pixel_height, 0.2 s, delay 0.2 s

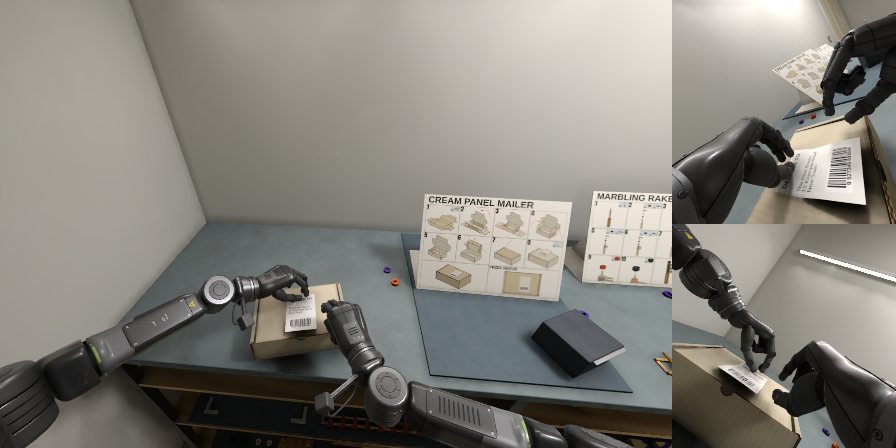R -23 537 381, -36 64 68, -23 -76 60, 6, tips 15 32 124, 16 61 125, 6 44 74, -10 40 66, -22 39 59. L -95 558 465, 46 85 25, -66 52 -54, 4, tips 15 -37 124, 24 -57 126, 6 -57 125, -10 -40 66, -22 -39 59. Base. Head 0 35. Camera 651, 0 57 82, 100 0 0

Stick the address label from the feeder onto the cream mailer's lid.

R335307103490483486499t500500500i500500500m500500500r500500500l500500500 L301297080500500501521t493520502i500500500m500500500r500500500l500500500 B500500500
